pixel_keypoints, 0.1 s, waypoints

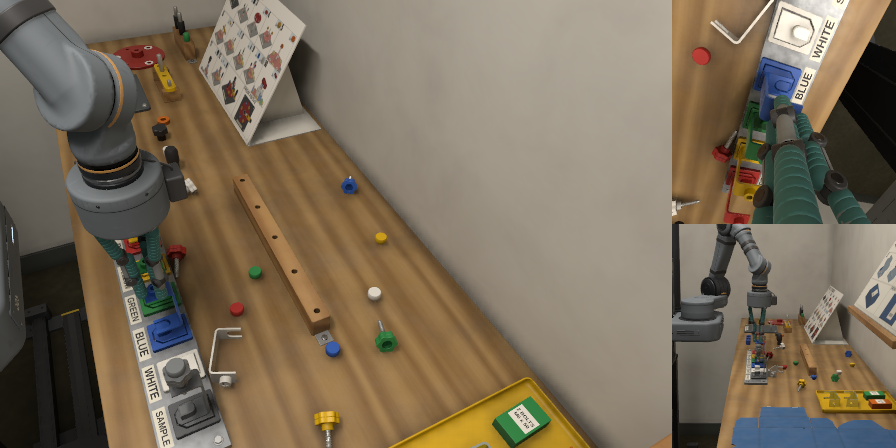R -255 85 682, -4 72 69, -2 69 -73, 16. Base. Camera 672, 4 -73 -69

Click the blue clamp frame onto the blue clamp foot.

R295499503318583494314600511 B500500500
